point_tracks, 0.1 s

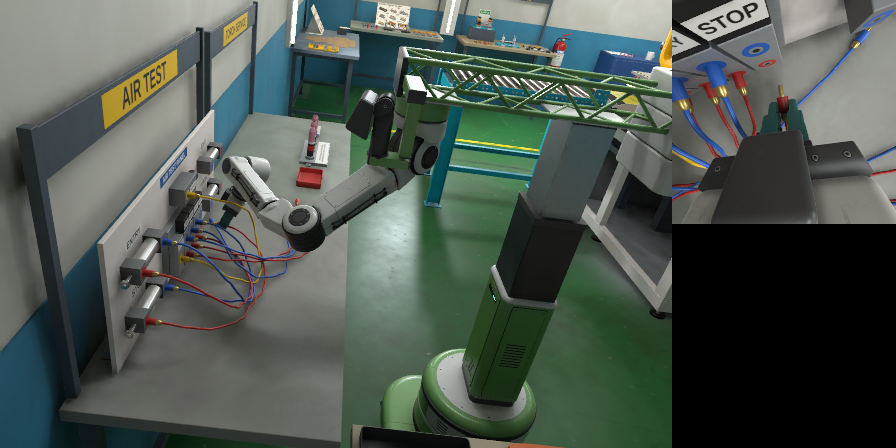R -357 -3 1650, -52 71 48, 17 -47 87, 14. Base. Camera 953, 12 -87 -49
0: (239.3, 194.6, 1.592)
1: (221.3, 224.7, 1.635)
2: (225.1, 219.7, 1.665)
base: (0.000, 0.000, 0.000)

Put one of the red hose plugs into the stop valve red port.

0: (235.7, 199.3, 1.602)
1: (218.6, 229.0, 1.646)
2: (220.1, 225.9, 1.663)
